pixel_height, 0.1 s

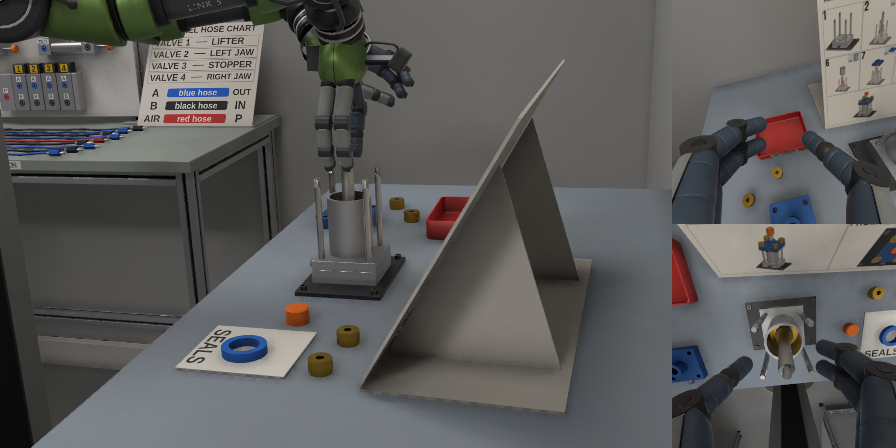R 3 219 1060, -1 100 -2, -28 -3 -96, 64, tips 0 -41 145, 12 40 147, -12 40 147. L 75 175 1268, 76 57 -30, -49 22 -84, 36, tips 0 27 145, 12 -26 147, -12 -25 147. Base. Camera 387, -2 28 96, 100 5 0

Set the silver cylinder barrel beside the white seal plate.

R347181129500500500501t500500500i500500500m500500500 L392090212500500500501t500499500i500500500m500500500 B500500500
